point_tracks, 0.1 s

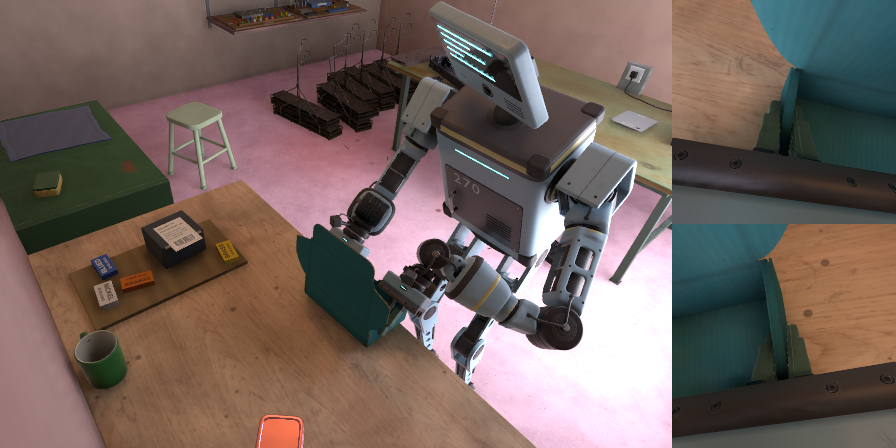R -27 134 1174, -57 82 2, -69 -49 53, 9. L 99 237 1038, -59 81 -1, -69 -49 54, 10. Base. Camera 1772, 5 -78 -63
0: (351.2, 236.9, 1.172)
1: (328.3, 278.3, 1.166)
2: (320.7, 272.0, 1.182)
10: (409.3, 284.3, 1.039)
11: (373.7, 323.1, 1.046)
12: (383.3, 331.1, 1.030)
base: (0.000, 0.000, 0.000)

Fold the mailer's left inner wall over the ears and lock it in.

0: (350.3, 237.5, 1.179)
1: (327.0, 278.3, 1.173)
2: (320.5, 273.1, 1.185)
10: (406.7, 289.2, 1.051)
11: (372.0, 328.1, 1.057)
12: (381.2, 335.7, 1.042)
